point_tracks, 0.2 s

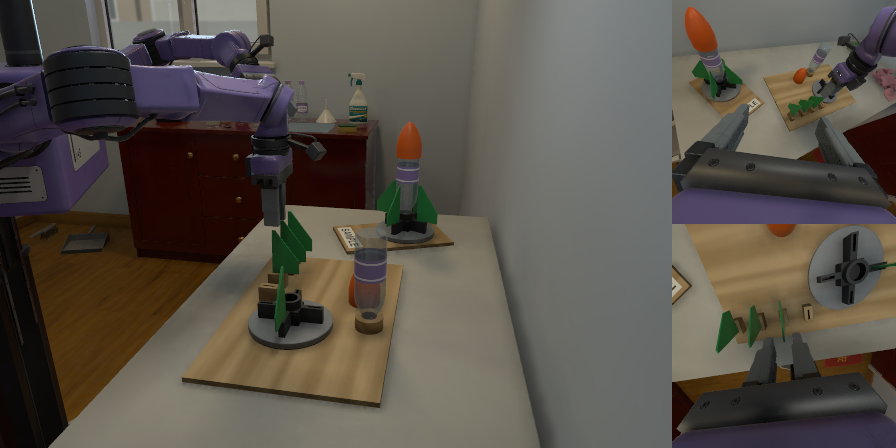R -114 -14 963, 0 93 36, -20 35 -91, 25. L -139 -258 1163, 53 78 -34, -69 16 -70, 94. Base. Camera 486, 0 -93 -36
0: (271.0, 152.3, 0.919)
1: (277.6, 211.4, 0.983)
2: (270.1, 219.6, 0.942)
10: (248.0, 72.5, 1.204)
11: (252.8, 108.9, 1.123)
12: (292.1, 108.4, 1.204)
base: (0.000, 0.000, 0.000)

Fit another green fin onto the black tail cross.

0: (271.1, 163.7, 0.927)
1: (277.6, 221.6, 0.991)
2: (270.3, 230.2, 0.950)
10: (248.0, 72.5, 1.204)
11: (252.8, 108.9, 1.123)
12: (292.1, 108.4, 1.203)
